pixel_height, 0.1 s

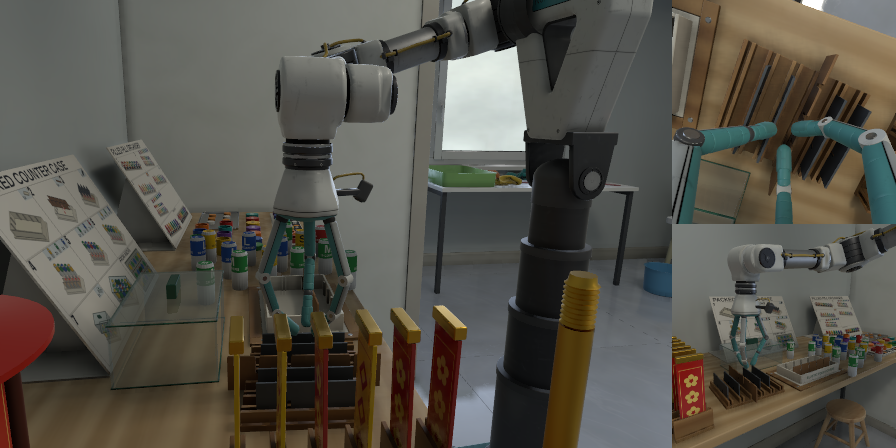R -33 262 587, 0 100 1, -3 1 -100, 18, tips 0 -15 199, 13 8 199, -13 8 199. Base. Camera 349, 0 21 98, 100 -2 0

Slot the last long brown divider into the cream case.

R304335080500488500501t500499500i499500500m501500500 B500500500
